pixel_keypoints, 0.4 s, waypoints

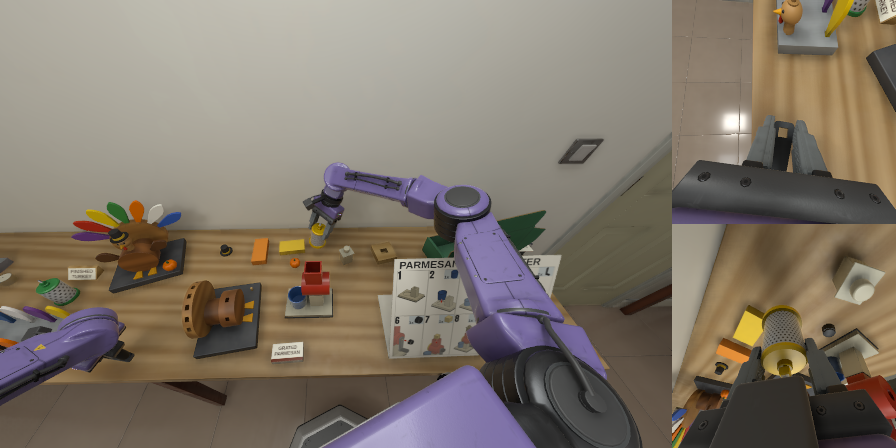R -58 22 771, -32 75 58, 75 58 -33, 52. L -581 312 554, -57 51 65, 17 -70 70, 25. Base. Camera 1547, 0 -71 -71

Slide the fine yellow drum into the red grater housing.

R506449394476481373492497425 L288657402297660413283686419 B500500500
